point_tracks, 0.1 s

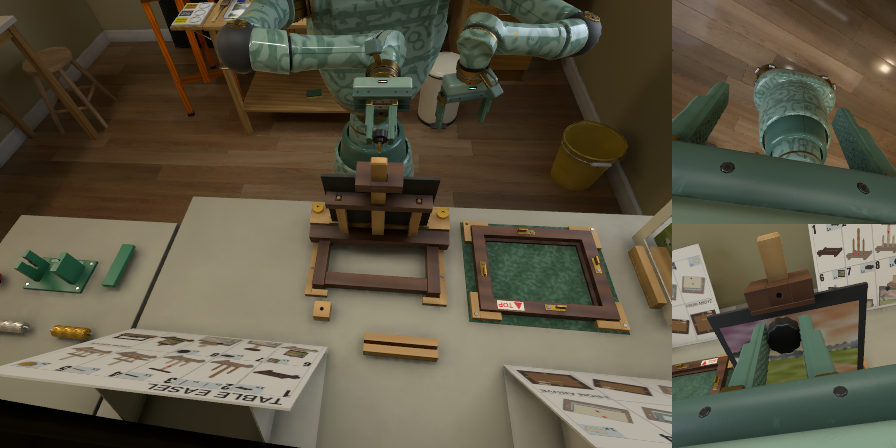R 82 -162 677, -8 93 -36, -99 -4 12, 28. L 311 -262 918, 8 58 81, -99 15 -1, 97. Base. Camera 1584, -8 -58 -81
0: (381.6, 84.2, 0.721)
1: (392.3, 135.6, 0.674)
2: (366.1, 135.2, 0.680)
10: (469.5, 75.5, 0.820)
11: (435.9, 122.2, 0.917)
12: (481.8, 115.2, 0.919)
base: (0.000, 0.000, 0.000)

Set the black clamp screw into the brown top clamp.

0: (385.0, 87.2, 0.724)
1: (388.9, 135.8, 0.672)
2: (377.7, 135.7, 0.674)
10: (469.4, 75.3, 0.820)
11: (435.8, 122.0, 0.917)
12: (481.7, 115.0, 0.919)
